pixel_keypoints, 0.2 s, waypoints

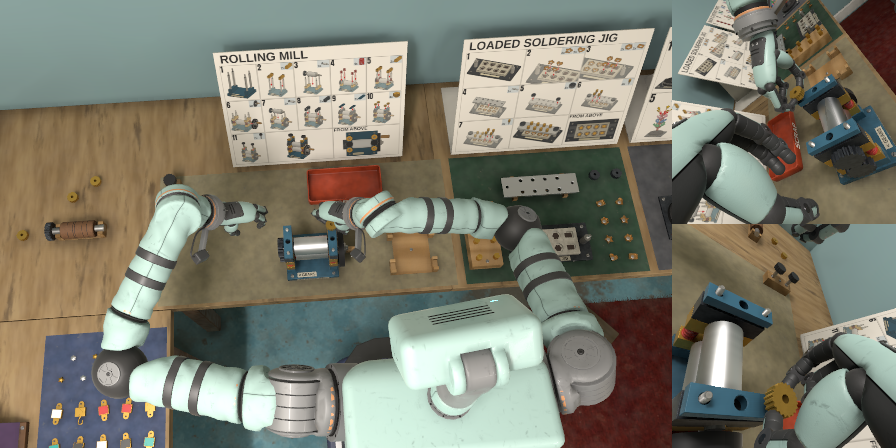R -10 2 1291, -1 32 95, -86 -49 16, 10, tips 14 23 91, 15 53 92, 5 38 53. L -179 7 1212, 0 32 95, -91 39 -13, 34, tips 13 -16 105, 18 -63 105, 3 -63 106. Base. Camera 1364, 1 -32 -95

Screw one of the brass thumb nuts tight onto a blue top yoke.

R494470501501506500486493501t501498499i499501499m500500500 L402472500397512500425495501t500500500i500500500m500500500 B500500500
